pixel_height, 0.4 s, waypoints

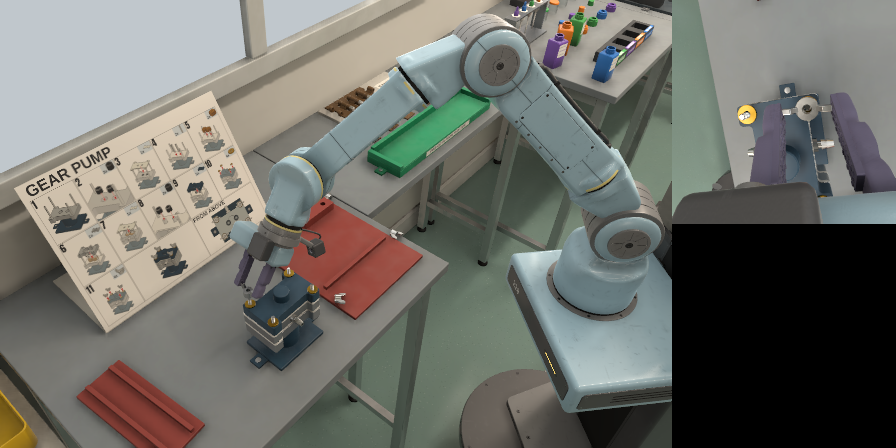R -127 720 623, -39 80 -46, -76 1 65, 30. Base. Camera 884, 0 68 73, 100 0 0

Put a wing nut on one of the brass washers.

R256291156496498496471 B500500500
